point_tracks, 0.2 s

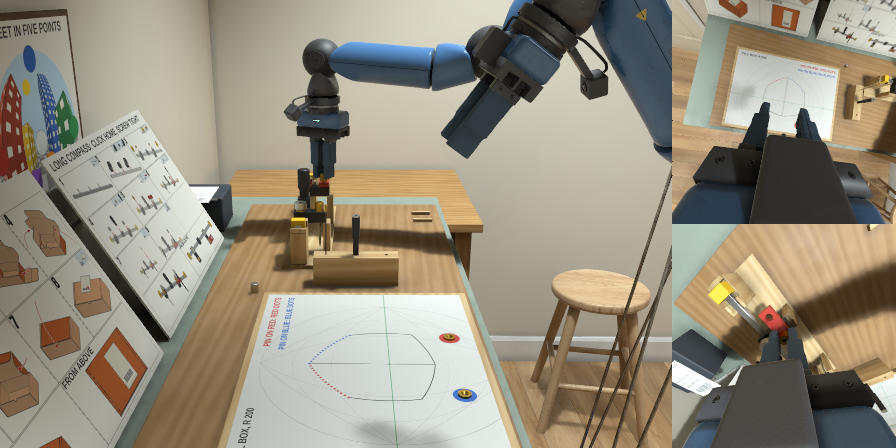R -25 -106 1393, 1 95 32, 88 14 -45, 14. L 137 -95 760, -58 76 28, 2 -32 95, 40. Base. Camera 475, -1 -95 -32
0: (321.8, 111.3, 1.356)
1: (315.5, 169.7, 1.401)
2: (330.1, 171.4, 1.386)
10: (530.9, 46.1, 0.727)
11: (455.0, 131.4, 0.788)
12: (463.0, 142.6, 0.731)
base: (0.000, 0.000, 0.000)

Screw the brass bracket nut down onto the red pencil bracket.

0: (321.9, 111.4, 1.356)
1: (320.1, 169.7, 1.402)
2: (325.3, 171.7, 1.386)
10: (530.7, 46.2, 0.726)
11: (454.8, 131.5, 0.788)
12: (462.8, 142.7, 0.731)
